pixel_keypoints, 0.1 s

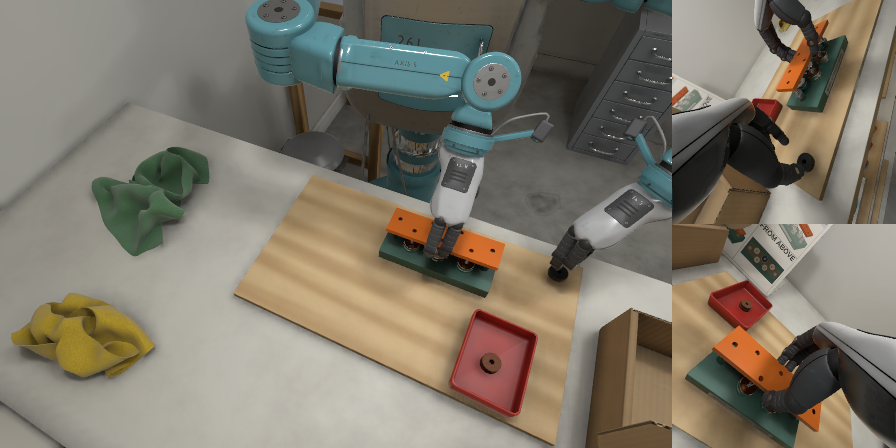R 166 17 588, 5 56 83, -44 75 -49, 40, tips 15 19 124, 21 73 125, 4 74 125. L 351 48 578, 5 57 82, 87 -43 25, 19, tips 15 -23 124, 15 -71 125, 6 -43 74. Base. Camera 592, -5 -56 -83

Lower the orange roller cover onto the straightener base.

R625439500612498494603532506t500520496i499487497m500494498 L776474500746534503719559496t500515502i502484502m499494522 B500500500
